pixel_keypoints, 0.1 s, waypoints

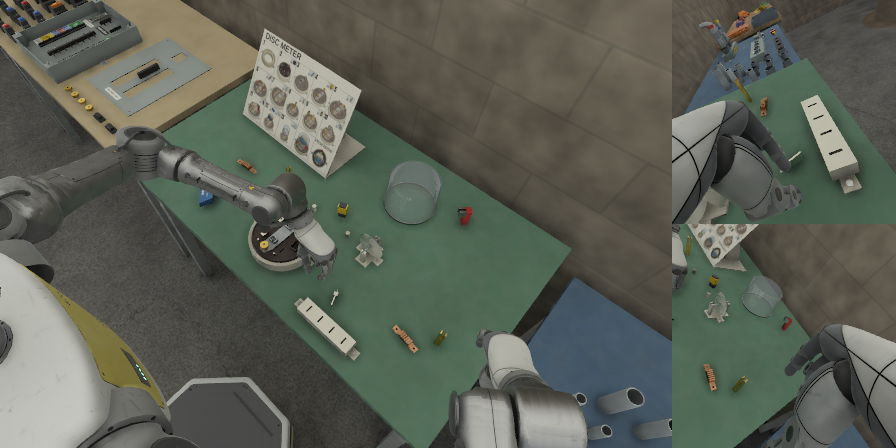R 248 250 710, -1 54 84, 23 -82 53, 54, tips 11 2 134, 16 99 135, 7 47 80, -11 43 71. L -55 125 1057, -9 67 73, -82 -47 33, 9, tips 16 -32 134, 17 -69 135, 7 -47 80, -11 -44 71. Base. Camera 1044, 1 -54 -84

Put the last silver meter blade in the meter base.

R666686499641751497643682501t500500500i500500500m500500500r500500499 L486524509476568504487577502t500500500i500499500m500500500r500501500 B499499500
